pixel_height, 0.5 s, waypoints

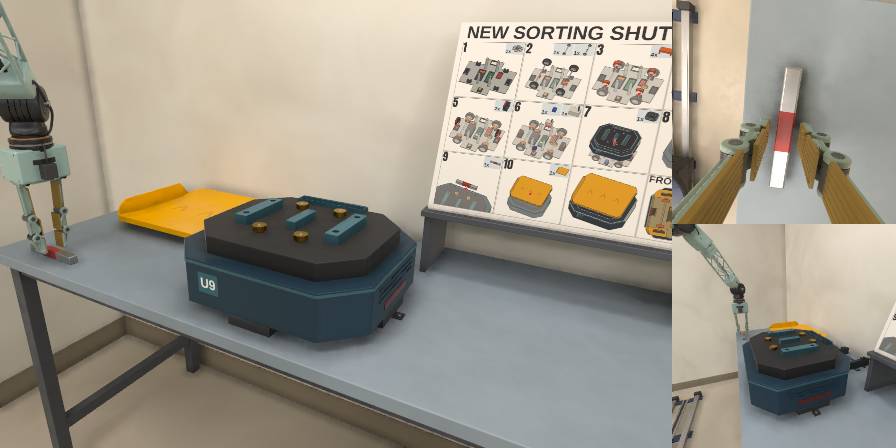R -714 464 1089, 0 100 -1, 49 0 87, 39. Base. Camera 510, 1 34 94, 100 -3 0

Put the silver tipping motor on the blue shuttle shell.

R050243037501500501471 B500500500
